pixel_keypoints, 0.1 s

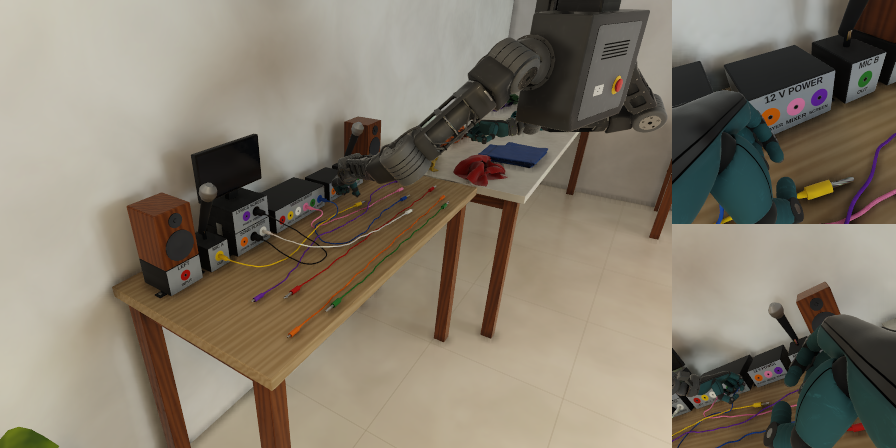R 489 -302 1611, -74 63 -24, -62 -49 62, 9, tips 18 30 106, 18 64 108, 7 43 75, -10 40 66. L 57 -109 1659, 35 63 69, 69 32 -65, 8, tips 17 -30 107, 18 -64 108, 6 -43 74, -10 -40 66. Base. Camera 726, -1 -89 -46

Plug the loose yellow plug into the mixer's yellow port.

R656345500638377498630370502t500500500i499500500m500500500r500500500 L504429507516464509513462504t500500500i500500500m500500500r500499500 B500500500
